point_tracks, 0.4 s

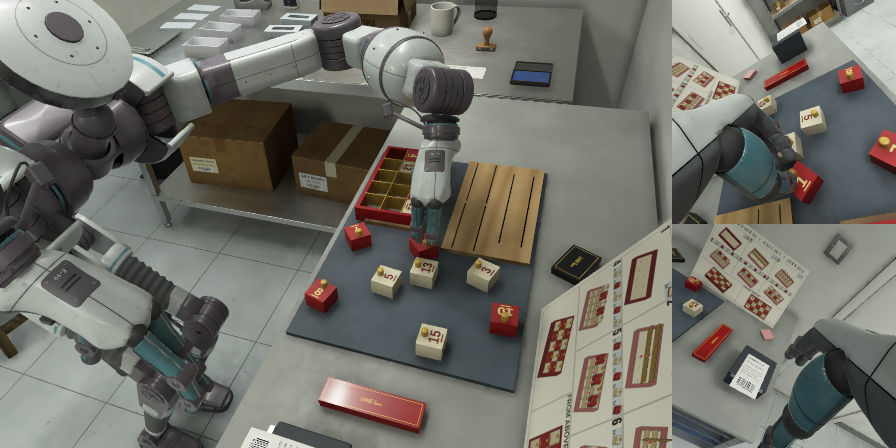R -212 158 590, 9 75 65, 93 18 -33, 119, tips 21 -14 152, 30 130 154, 6 130 155. L 169 8 1018, 9 75 66, 15 -66 73, 14, tips 21 -41 153, 34 -75 155, 9 -75 154. Base. Camera 765, -9 -76 -65
0: (100.0, 294.3, 0.512)
1: (90.7, 351.6, 0.613)
2: (194.3, 385.4, 0.568)
3: (0.021, -0.014, 0.152)
4: (0.030, 0.130, 0.154)
5: (0.006, 0.130, 0.155)
10: (426.4, 175.9, 0.939)
11: (425.4, 221.2, 1.031)
12: (424.9, 233.4, 1.005)
13: (0.021, -0.041, 0.153)
14: (0.034, -0.075, 0.155)
15: (0.009, -0.075, 0.154)
base: (0.000, 0.000, 0.000)

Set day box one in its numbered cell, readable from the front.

0: (100.3, 294.3, 0.512)
1: (90.9, 351.6, 0.613)
2: (194.5, 385.5, 0.568)
10: (426.5, 179.3, 0.944)
11: (425.5, 224.1, 1.035)
12: (425.0, 236.3, 1.010)
13: (0.021, -0.040, 0.153)
14: (0.034, -0.076, 0.155)
